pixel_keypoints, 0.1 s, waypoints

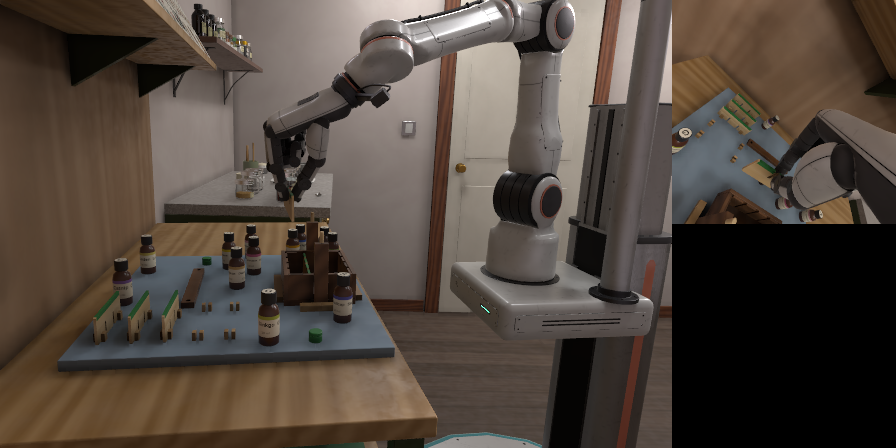R -84 -61 882, -14 89 43, -99 -11 -11, 0, tips 22 55 176, 25 75 179, 9 64 89, -14 60 80, -31 59 73. Base. Camera 365, 2 -98 -21

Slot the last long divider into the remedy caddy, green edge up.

R493358568492450560481448560t502514495i502483494m500500500r500500500l501500500 B500500500
